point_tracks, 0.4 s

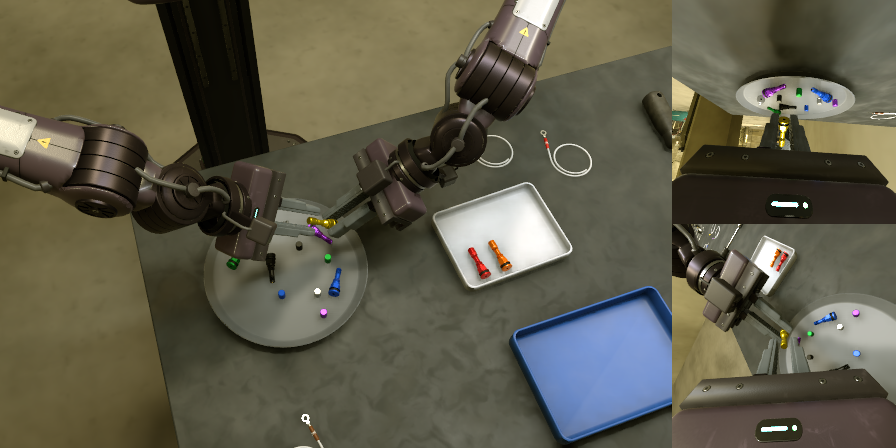R -39 -5 831, 68 10 73, -25 97 9, 17. L 0 -2 865, -73 52 43, 32 83 -46, 15. Base. Camera 824, 1 -48 -88
0: (233.3, 207.9, 0.744)
1: (308.9, 205.5, 0.829)
2: (302.2, 232.4, 0.833)
10: (402.6, 173.0, 0.813)
11: (338.8, 232.0, 0.857)
12: (330.7, 211.2, 0.873)
base: (0.000, 0.000, 0.000)

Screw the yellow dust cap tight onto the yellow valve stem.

0: (233.5, 207.8, 0.743)
1: (300.0, 208.4, 0.840)
2: (311.1, 229.6, 0.822)
10: (402.7, 172.9, 0.813)
11: (337.1, 227.5, 0.860)
12: (332.5, 215.5, 0.869)
